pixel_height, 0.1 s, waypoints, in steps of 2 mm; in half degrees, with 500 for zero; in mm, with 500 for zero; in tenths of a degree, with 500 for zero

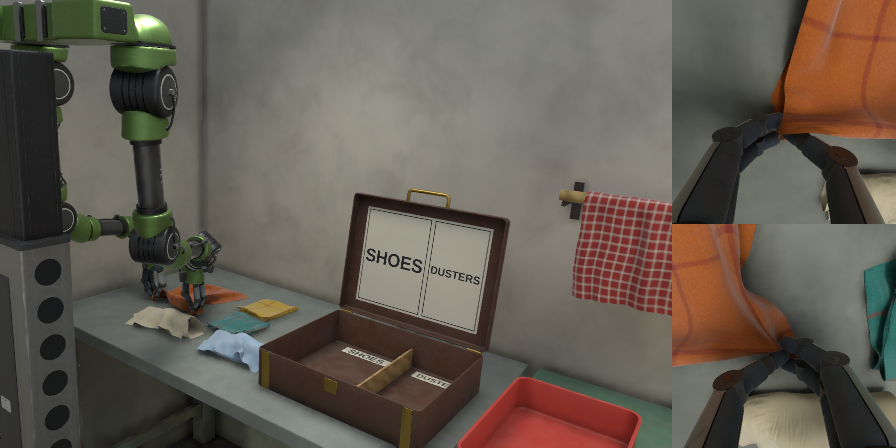R -428 723 1790, 3 100 5, 81 1 -59, 0, tips 0 -3 143, 12 4 147, -12 2 145. L -585 722 1901, 3 100 4, 81 -1 -59, 0, tips 0 6 144, 12 -7 146, -12 -10 145. Base. Camera 1532, 1 23 97, 100 -5 0

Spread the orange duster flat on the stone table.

R194307404500500500509t500484502i500514499m500516501 L154292404500500500516t500515501i500488500m500489501 B500500500
